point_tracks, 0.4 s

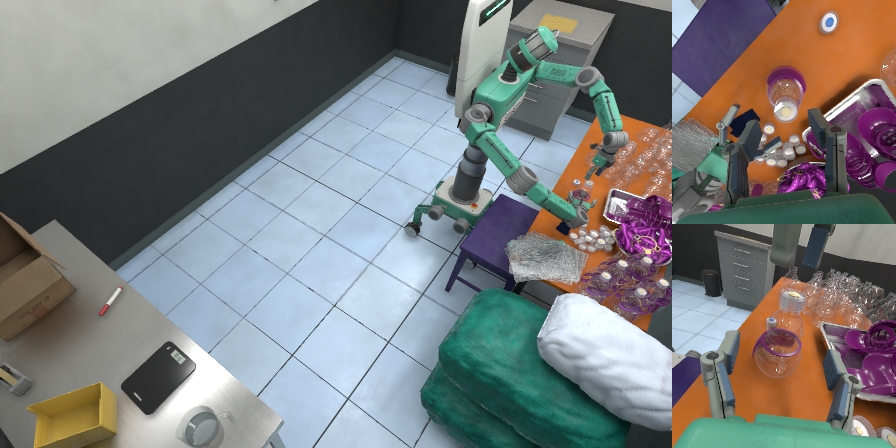R 1207 -131 2001, 53 -51 68, 84 40 -36, 95. L 1244 -234 1975, 2 64 77, 91 -33 26, 58. Base. Camera 1602, -2 -64 -77
0: (578.2, 208.0, 1.919)
1: (568.9, 191.9, 2.021)
2: (593.8, 200.7, 1.980)
10: (603.9, 155.6, 1.883)
11: (597.8, 172.2, 1.985)
12: (585.8, 177.1, 1.965)
base: (0.000, 0.000, 0.000)

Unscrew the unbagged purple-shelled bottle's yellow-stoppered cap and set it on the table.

0: (580.8, 203.9, 1.951)
1: (570.9, 188.1, 2.053)
2: (595.5, 196.3, 2.014)
10: (601.7, 161.2, 1.905)
11: (596.4, 177.8, 2.005)
12: (583.3, 181.6, 1.989)
